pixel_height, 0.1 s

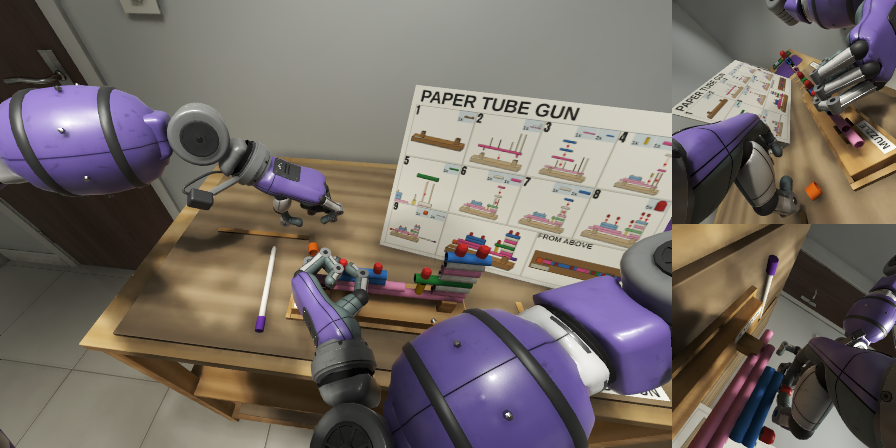R 14 313 233, 45 7 89, -89 -4 46, 2, tips 18 34 107, 19 57 108, 6 45 65, -10 42 57. L -41 339 327, 14 98 14, -99 14 1, 18, tips 17 -24 106, 17 -70 108, 6 -44 74, -10 -40 66. Base. Head 28 46. Camera 434, 0 72 69, 100 0 0

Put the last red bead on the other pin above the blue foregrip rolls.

R345257122500500500502t500499500i500501500m500500500r500500500 L312227082509496505502t499502500i500498500m499500500r500500500 E499500
